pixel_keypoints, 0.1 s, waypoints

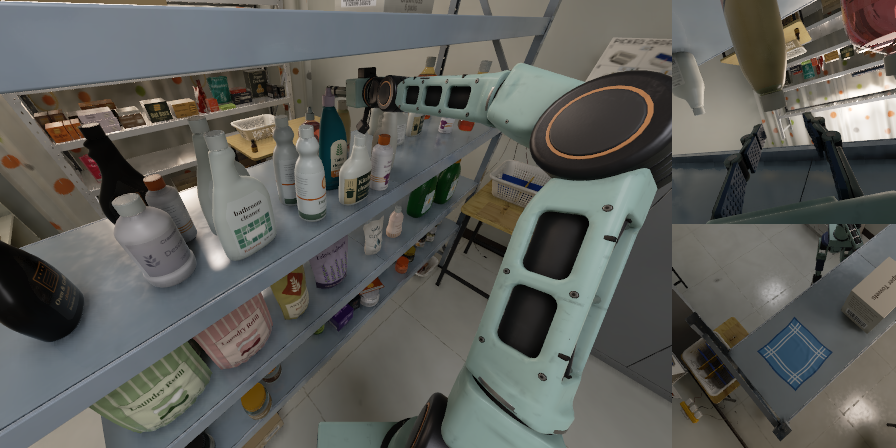R 20 -399 713, -39 -48 79, -92 25 -30, 61. Base. Head 0 40. Camera 1536, 0 -76 -65

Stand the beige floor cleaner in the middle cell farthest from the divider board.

R525306509517302506495305510 B500500500 E502499
